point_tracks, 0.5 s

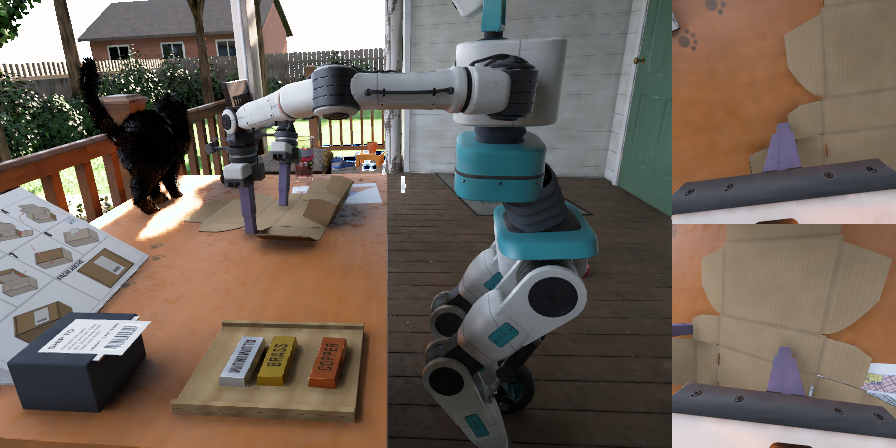R -154 -64 1335, -4 100 2, 22 -1 98, 0. L -208 10 1114, 4 94 34, 21 -34 92, 0. Base. Camera 413, -5 -94 -35
0: (284.2, 160.0, 1.333)
1: (281.4, 200.9, 1.326)
2: (283.6, 201.2, 1.345)
10: (244.7, 179.1, 1.073)
11: (251.5, 225.5, 1.123)
12: (248.4, 228.3, 1.104)
base: (0.000, 0.000, 0.000)

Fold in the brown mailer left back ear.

0: (285.1, 166.2, 1.336)
1: (282.8, 207.1, 1.328)
2: (285.0, 207.3, 1.348)
10: (247.8, 159.2, 1.089)
11: (254.7, 205.5, 1.141)
12: (251.7, 208.1, 1.122)
